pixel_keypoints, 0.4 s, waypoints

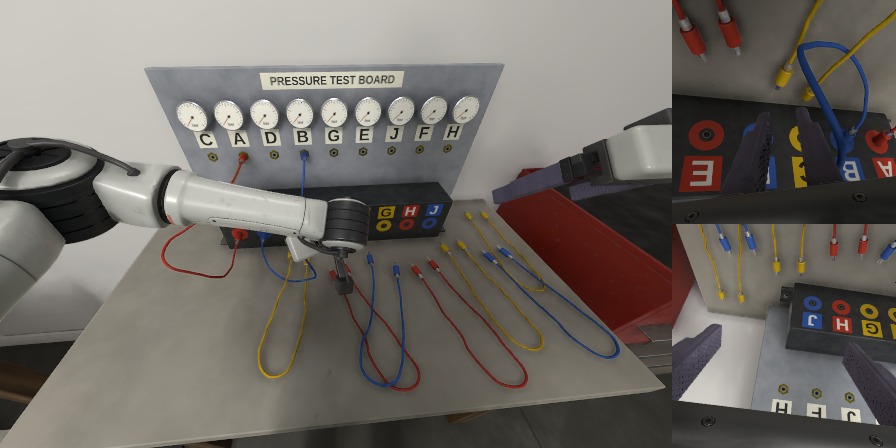R 342 -51 374, -4 14 99, -100 5 -5, 128. L -65 53 541, -30 20 93, -88 32 -35, 26. Base. Head -4 42. Camera 486, 0 -74 -67

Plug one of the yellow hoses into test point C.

R802410500 L442526595443541594461540567 B500500500 E499500
